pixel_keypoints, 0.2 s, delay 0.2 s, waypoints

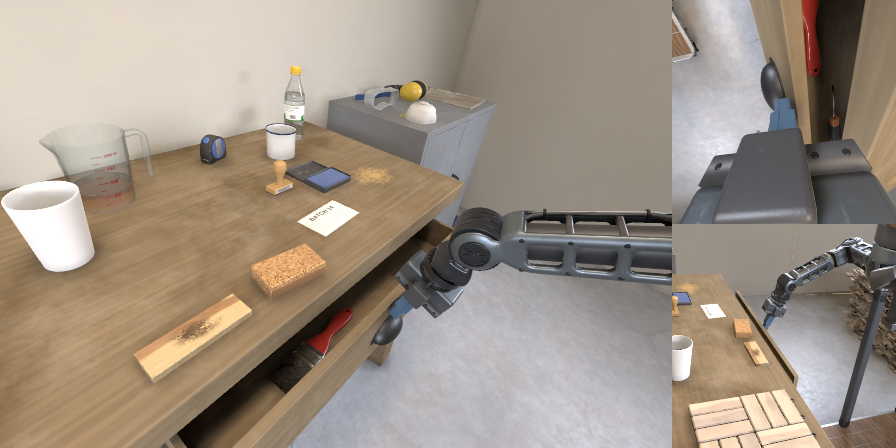R 117 159 626, -37 62 69, -68 -69 26, 0. Camera 562, 10 -82 -56

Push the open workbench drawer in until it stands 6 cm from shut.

R593578505555624511548611508
